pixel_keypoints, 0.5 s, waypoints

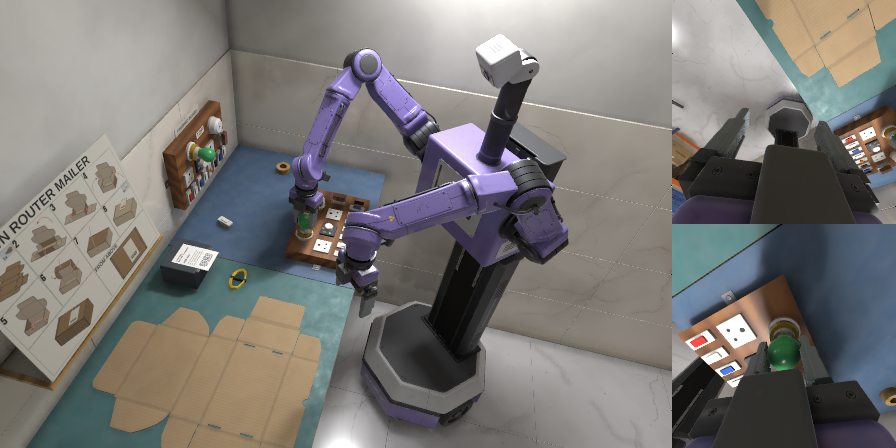R -99 -9 1530, -8 72 69, -87 -39 31, 43. L 40 165 1117, -7 72 69, -50 -63 60, 94. Base. Camera 1162, 7 -72 -69

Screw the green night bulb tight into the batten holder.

R469452501467503495470486507 L522553500 B500500500
